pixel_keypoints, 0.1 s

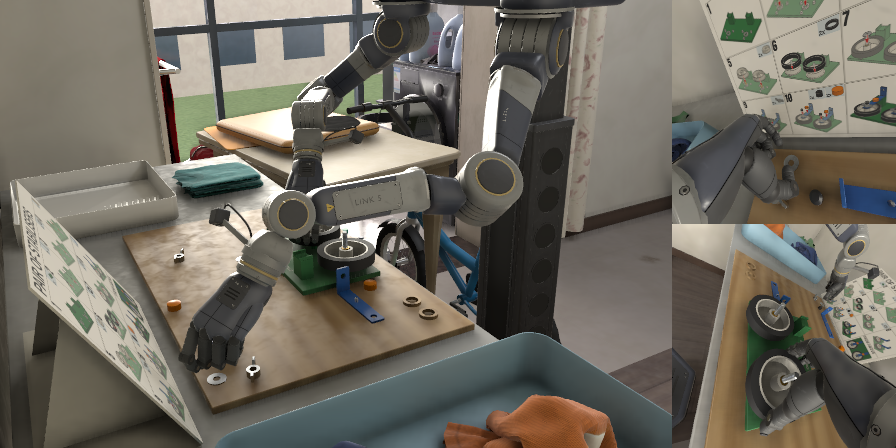R -44 5 1338, 3 93 37, -6 38 -92, 96, tips 15 -13 123, 20 109 123, 4 107 125, -13 102 122, -28 101 104. L -173 196 911, -15 87 47, 56 -32 77, 20, tips 17 -23 106, 17 -71 108, 6 -43 74, -10 -40 67, -22 -39 60. Base. Camera 555, -3 -93 -37

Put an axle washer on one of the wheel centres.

R476420500481487498475518502t499530505i498481505m502493501r501495501l500500500 L383604502388695503367718500t500500500i500500500m500500499r500500499l500500500
